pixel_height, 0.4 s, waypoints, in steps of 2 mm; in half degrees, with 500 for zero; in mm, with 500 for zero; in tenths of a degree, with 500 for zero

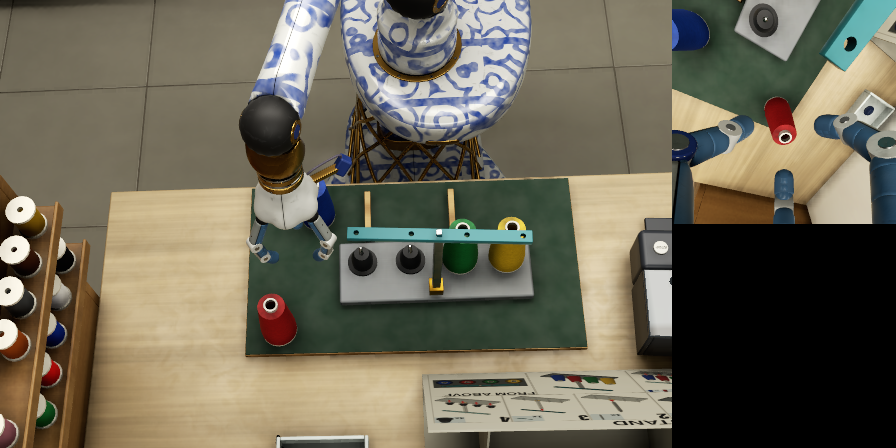R -149 1271 573, 2 98 -18, 1 -18 -98, 57, tips 0 -37 147, 32 18 147, -32 18 147. Base. Camera 2401, -6 90 43, 100 7 0

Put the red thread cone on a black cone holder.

R266301520498501501501t500500501i499500500m501499500 B500500500
